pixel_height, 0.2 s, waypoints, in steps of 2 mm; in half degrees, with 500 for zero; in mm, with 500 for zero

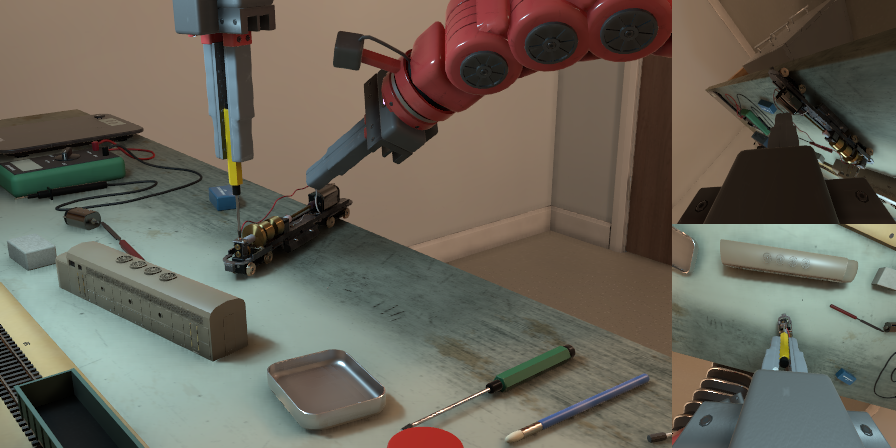R -93 169 714, 0 100 0, -75 0 66, 10. L -23 231 835, -62 62 48, 1 61 -79, 0. Camera 1140, -1 32 95, 100 3 0

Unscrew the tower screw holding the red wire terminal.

R231146485500455500491 L319177453500500499501
